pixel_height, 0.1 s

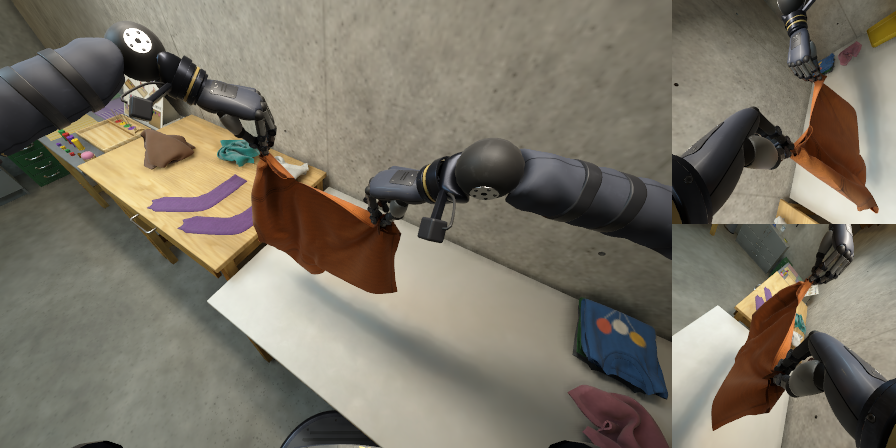R 84 373 343, -3 98 19, -82 -14 56, 0, tips 15 37 125, 21 52 126, 6 51 125, -13 47 122, -27 49 109. L -145 289 456, 20 96 18, -98 20 -1, 0, tips 13 -43 124, 22 -49 125, 5 -50 127, -13 -47 121, -28 -49 109. Base. Head 0 49. Camera 836, 0 75 66, 100 0 0

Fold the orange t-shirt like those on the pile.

R378217463t505539479i497477489m499489494r500500500l500501500 L262146548t508464480i496522490m500513493r500500500l500500500
